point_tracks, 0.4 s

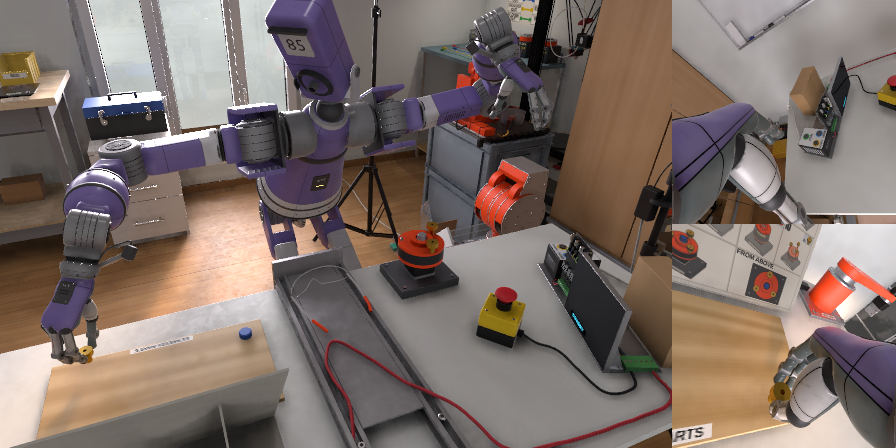R -463 232 870, 2 87 50, -25 49 -84, 19, tips 15 30 124, 24 64 125, 6 64 125, -10 41 57. L 430 -251 1130, 1 86 50, -69 -36 63, 96, tips 15 12 123, 21 -106 124, 4 -106 125, -13 -107 122. Base. Camera 688, -1 -87 -50
0: (64.2, 297.5, 0.810)
1: (91.1, 341.3, 0.886)
2: (76.4, 356.3, 0.854)
3: (0.015, 0.030, 0.124)
4: (0.024, 0.064, 0.125)
5: (0.006, 0.064, 0.125)
6: (-0.010, 0.041, 0.057)
10: (524.4, 66.6, 1.070)
11: (492.8, 113.2, 1.166)
12: (538.0, 123.8, 1.094)
13: (0.015, 0.012, 0.123)
14: (0.021, -0.106, 0.124)
15: (0.004, -0.106, 0.125)
16: (-0.013, -0.107, 0.122)
base: (0.000, 0.000, 0.000)

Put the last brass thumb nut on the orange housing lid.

0: (66.0, 242.6, 0.769)
1: (90.7, 295.8, 0.839)
2: (81.7, 304.6, 0.819)
3: (0.016, 0.041, 0.121)
4: (0.023, 0.059, 0.124)
5: (0.006, 0.058, 0.123)
6: (-0.010, 0.042, 0.056)
10: (524.4, 66.6, 1.070)
11: (492.8, 113.2, 1.166)
12: (538.1, 123.8, 1.094)
